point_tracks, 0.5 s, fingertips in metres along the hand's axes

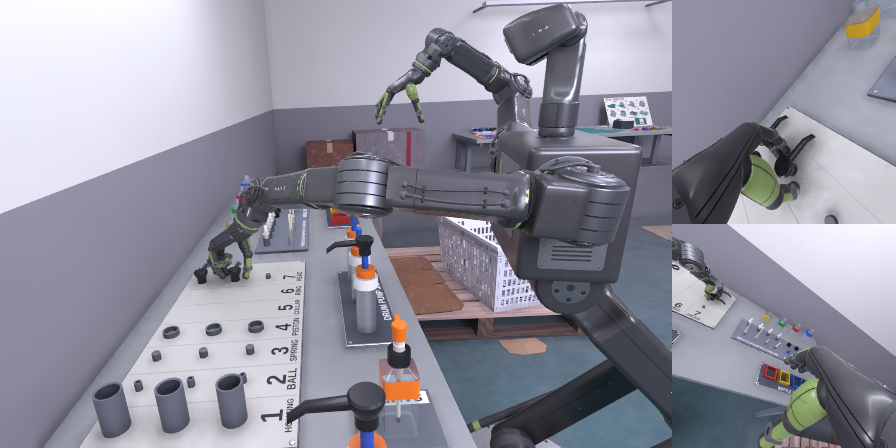R 182 -298 1129, 4 95 31, -98 -2 20, 96, tips 15 -12 123, 21 106 124, 4 106 125, -13 107 122, -28 104 102. L -240 115 938, 5 95 31, 96 4 -27, 40, tips 15 -19 124, 23 -74 125, 6 -75 125, -10 -40 66, -21 -39 59. Base. Camera 413, -4 -95 -31
0: (399.4, 73.5, 1.092)
1: (419.9, 117.8, 1.118)
2: (378.7, 119.1, 1.140)
3 thumb: (0.015, -0.012, 0.123)
4 index: (0.021, 0.106, 0.124)
5 middle: (0.004, 0.106, 0.125)
6 ring: (-0.013, 0.107, 0.122)
7 little: (-0.028, 0.104, 0.102)
10: (227.0, 223.5, 0.901)
11: (245.1, 272.7, 0.929)
12: (222.3, 270.8, 0.946)
13 thumb: (0.015, -0.019, 0.124)
14 index: (0.023, -0.074, 0.125)
15 middle: (0.006, -0.075, 0.125)
16 ring: (-0.010, -0.040, 0.066)
17 little: (-0.021, -0.039, 0.059)
base: (0.000, 0.000, 0.000)

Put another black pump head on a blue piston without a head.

0: (399.4, 73.5, 1.091)
1: (419.9, 117.8, 1.117)
2: (378.7, 119.1, 1.140)
10: (227.1, 223.6, 0.900)
11: (242.7, 272.6, 0.930)
12: (224.9, 271.1, 0.943)
13 thumb: (0.015, -0.027, 0.124)
14 index: (0.023, -0.067, 0.125)
15 middle: (0.006, -0.068, 0.125)
16 ring: (-0.010, -0.040, 0.067)
